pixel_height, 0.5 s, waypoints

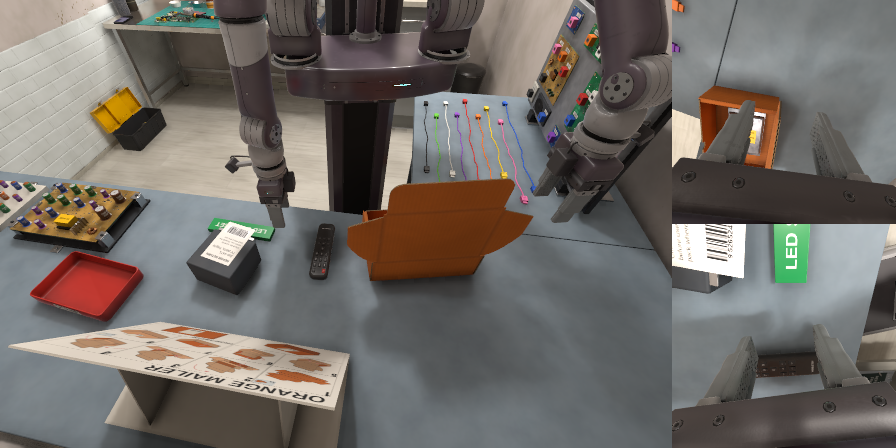R -143 551 526, 2 100 -2, 3 2 100, 58. L 397 419 418, -1 100 1, 7 1 -100, 58. Base. Camera 659, -1 75 66, 100 2 0

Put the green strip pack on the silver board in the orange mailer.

R218205100502519503500 L551204240500501499500 B500500500
